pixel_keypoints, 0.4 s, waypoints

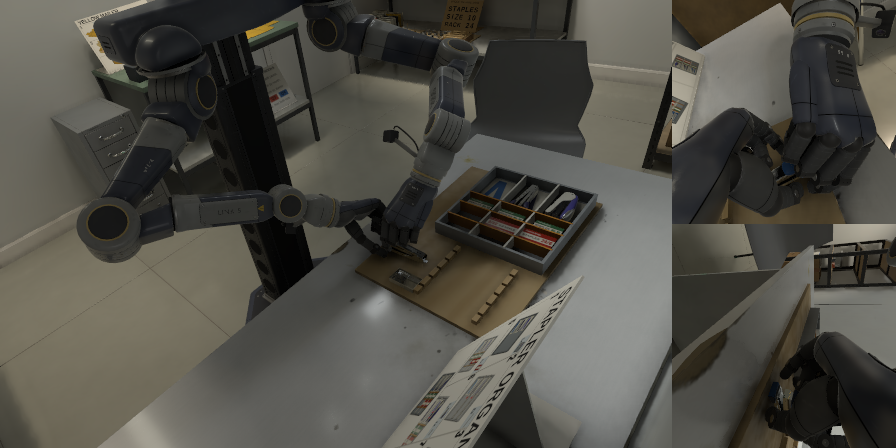R 108 40 945, 71 70 8, 55 -62 56, 21, tips 14 22 124, 15 72 125, 6 44 74, -10 40 66, -22 40 59. L 122 31 922, -1 70 71, 61 -56 56, 21, tips 15 -22 124, 15 -72 126, 6 -43 74, -10 -40 66, -21 -39 59. Base. Camera 1397, -16 -78 -61

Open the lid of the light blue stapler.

R510468500546536503554520498t501505500i500496500m500500500r500500500l501499500 L565456500562515497554528503t500493500i500507500m500500500r500500500l500500500 B500500500
